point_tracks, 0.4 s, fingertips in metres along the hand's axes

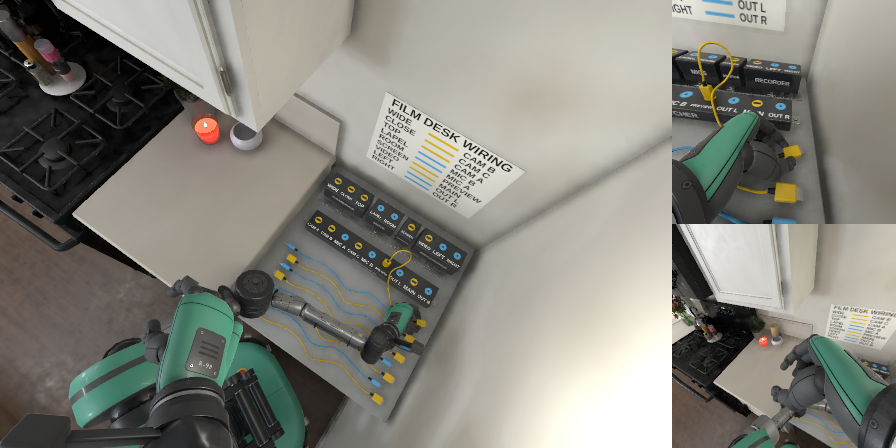R -203 102 404, -67 -1 74, 40 -84 36, 16, tips 15 25 124, 15 68 125, 6 44 74, -10 40 66, -21 39 59. L 240 291 1000, 58 42 70, -20 91 -37, 4, tips 16 -33 124, 15 -62 125, 6 -43 71, -9 -40 63, -21 -39 57. Base. Camera 1028, 8 -35 -93
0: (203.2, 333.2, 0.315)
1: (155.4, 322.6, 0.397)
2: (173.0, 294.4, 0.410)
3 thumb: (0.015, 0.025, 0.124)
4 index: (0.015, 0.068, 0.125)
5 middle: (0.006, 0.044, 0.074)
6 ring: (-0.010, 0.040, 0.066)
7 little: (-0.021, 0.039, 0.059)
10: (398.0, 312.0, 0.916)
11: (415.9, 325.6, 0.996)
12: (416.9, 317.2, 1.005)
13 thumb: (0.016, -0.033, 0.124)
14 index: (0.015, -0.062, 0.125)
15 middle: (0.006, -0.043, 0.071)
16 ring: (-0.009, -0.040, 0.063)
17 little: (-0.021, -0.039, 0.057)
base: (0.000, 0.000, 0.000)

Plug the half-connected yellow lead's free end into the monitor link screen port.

0: (203.1, 332.8, 0.315)
1: (155.3, 322.4, 0.397)
2: (173.0, 294.0, 0.410)
3 thumb: (0.014, 0.024, 0.125)
10: (400.0, 311.1, 0.898)
11: (418.3, 324.3, 0.978)
12: (419.0, 317.3, 0.986)
13 thumb: (0.016, -0.047, 0.120)
14 index: (0.017, -0.048, 0.121)
15 middle: (0.006, -0.043, 0.066)
16 ring: (-0.009, -0.040, 0.059)
17 little: (-0.021, -0.040, 0.054)
